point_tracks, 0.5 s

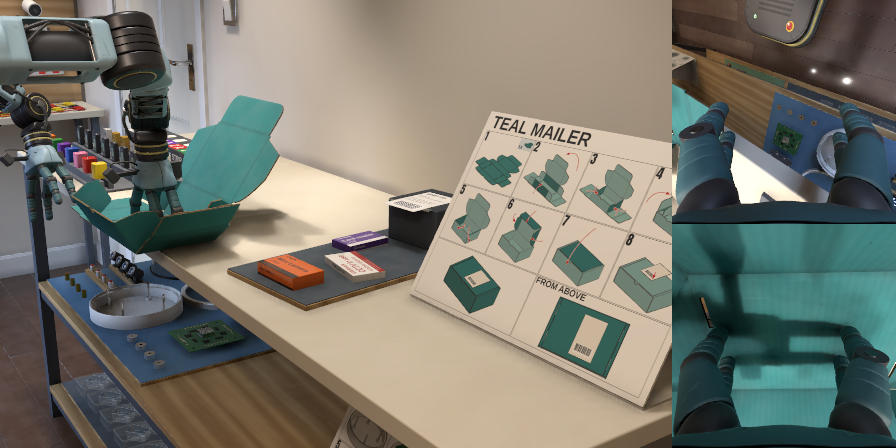R -331 9 1560, 1 96 28, -56 -23 80, 112, tips 19 -66 131, 19 67 131, -19 66 131, -19 -66 131. L -612 -37 1824, 27 96 -12, -65 27 70, 112, tips 19 66 131, 19 -66 131, -19 -66 131, -19 66 131. Base. Camera 1275, -1 -96 -28
0: (151.9, 164.7, 1.526)
1: (170.9, 236.6, 1.508)
2: (143.2, 220.1, 1.613)
3: (0.019, -0.066, 0.131)
4: (0.019, 0.067, 0.131)
5: (-0.019, 0.066, 0.131)
6: (-0.019, -0.066, 0.131)
10: (40.0, 153.4, 1.839)
11: (39.9, 214.3, 1.870)
12: (65.4, 196.8, 1.777)
13: (0.019, 0.066, 0.131)
14: (0.019, -0.066, 0.131)
15: (-0.019, -0.066, 0.131)
16: (-0.019, 0.066, 0.131)
base: (0.000, 0.000, 0.000)

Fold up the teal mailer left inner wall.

0: (152.2, 169.9, 1.529)
1: (170.0, 241.1, 1.514)
2: (144.3, 225.7, 1.611)
3: (0.018, -0.061, 0.133)
4: (0.019, 0.059, 0.133)
5: (-0.019, 0.061, 0.133)
6: (-0.019, -0.058, 0.134)
10: (45.0, 167.7, 1.828)
11: (44.8, 228.7, 1.859)
12: (70.6, 211.8, 1.766)
14: (0.019, -0.066, 0.130)
15: (-0.019, -0.067, 0.130)
